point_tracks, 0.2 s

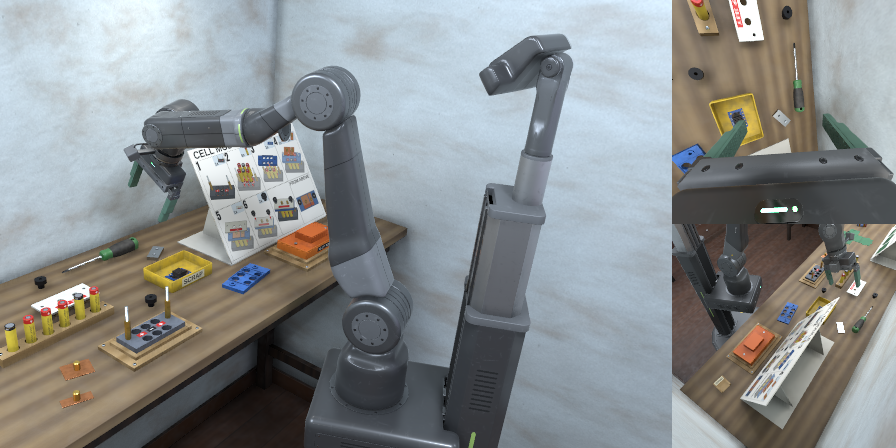R -427 -57 1428, -45 71 54, -67 -67 32, 110. Base. Camera 1587, 8 -91 -41
0: (163.2, 157.6, 1.363)
1: (163.9, 217.0, 1.407)
2: (131.4, 179.6, 1.449)
base: (0.000, 0.000, 0.000)

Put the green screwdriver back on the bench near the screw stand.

done
